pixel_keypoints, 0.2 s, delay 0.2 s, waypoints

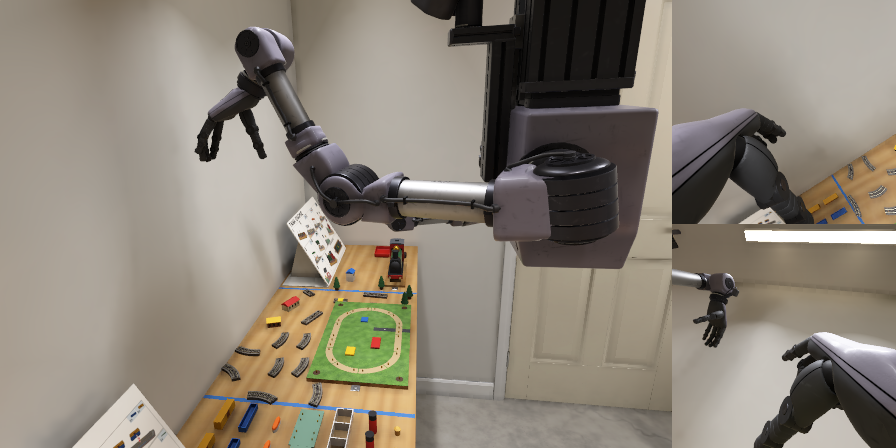R -29 -87 1231, -91 27 -30, -22 -96 -19, 72, tips 15 -12 123, 26 105 125, 5 44 75, -11 40 66, -27 37 60. L -214 -149 901, 5 95 30, 98 1 -19, 96, tips 15 12 123, 26 -105 124, 5 -106 125, -16 -106 122, -40 -102 103. Base. Camera 1606, -5 -95 -30

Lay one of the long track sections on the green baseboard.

R529517566515566538495543581t500500500i500500500m500500500r500500500l500500501 L392307500
